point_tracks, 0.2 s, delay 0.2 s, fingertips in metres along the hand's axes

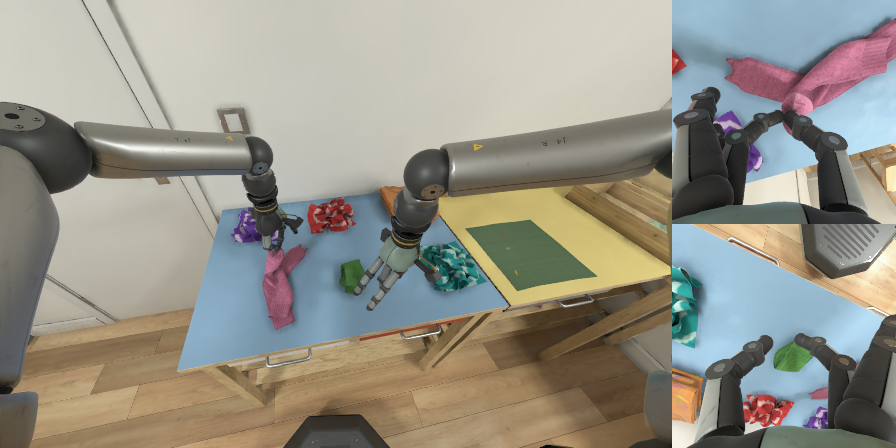R 144 137 567, 0 73 69, -79 42 -44, 24, tips 0 -22 145, 23 102 129, 0 20 147, -23 102 129. L -180 66 689, 1 73 68, -32 65 -69, 0, tips 0 9 146, 23 -77 145, 0 -7 146, -23 -84 143. Base. Camera 1414, 0 -73 -69
0: (401.5, 246.2, 0.484)
1: (397.9, 272.6, 0.576)
2: (385.9, 281.9, 0.557)
3 thumb: (0.000, -0.022, 0.145)
4 index: (0.023, 0.102, 0.129)
5 middle: (0.000, 0.020, 0.147)
6 ring: (-0.023, 0.102, 0.129)
10: (268.2, 215.1, 0.607)
11: (274.8, 246.9, 0.682)
12: (278.0, 242.3, 0.696)
13 thumb: (0.000, 0.009, 0.146)
14 index: (0.023, -0.077, 0.145)
15 middle: (0.000, -0.007, 0.146)
16 ring: (-0.023, -0.084, 0.143)
base: (0.000, 0.000, 0.000)

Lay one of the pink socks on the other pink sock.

0: (401.6, 246.2, 0.484)
1: (398.0, 272.6, 0.576)
2: (386.0, 281.9, 0.557)
4 index: (0.023, 0.103, 0.129)
5 middle: (0.000, 0.021, 0.146)
6 ring: (-0.023, 0.103, 0.129)
10: (276.4, 216.5, 0.636)
11: (281.5, 246.7, 0.711)
12: (285.2, 242.5, 0.724)
13 thumb: (0.000, -0.008, 0.138)
14 index: (0.023, -0.077, 0.146)
15 middle: (0.000, 0.016, 0.134)
16 ring: (-0.023, -0.088, 0.140)
